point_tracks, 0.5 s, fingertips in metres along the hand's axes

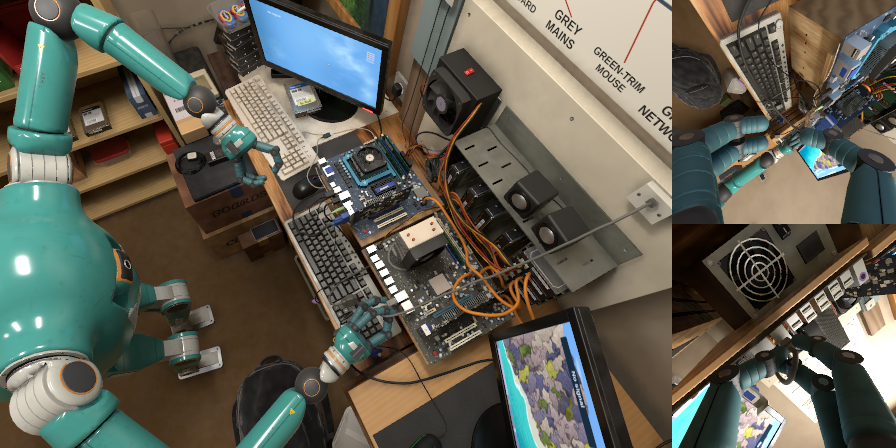R 120 194 815, 73 -64 24, -58 -77 -26, 0, tips 0 -4 141, 12 16 147, -12 -10 140. L -164 -117 901, 62 68 40, 78 -46 -42, 30, tips 0 24 130, 12 -23 131, -12 -23 131. Base. Camera 1776, 2 -42 -91
0: (349.5, 345.6, 0.787)
1: (389.8, 311.0, 0.818)
2: (385.1, 304.8, 0.813)
3 thumb: (0.000, -0.004, 0.141)
4 index: (0.012, 0.016, 0.147)
5 middle: (-0.012, -0.010, 0.140)
10: (235.6, 140.0, 0.853)
11: (277.2, 171.6, 0.890)
12: (263.3, 181.8, 0.911)
13 thumb: (0.000, 0.024, 0.130)
14 index: (0.012, -0.023, 0.131)
15 middle: (-0.012, -0.023, 0.131)
base: (0.000, 0.000, 0.000)

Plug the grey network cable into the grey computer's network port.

0: (350.8, 344.9, 0.787)
1: (391.1, 310.3, 0.818)
2: (386.3, 304.1, 0.813)
3 thumb: (0.000, 0.024, 0.119)
4 index: (0.012, -0.019, 0.127)
5 middle: (-0.012, -0.027, 0.128)
10: (235.7, 140.0, 0.853)
11: (277.2, 171.6, 0.890)
12: (263.3, 181.7, 0.911)
14 index: (0.012, -0.022, 0.131)
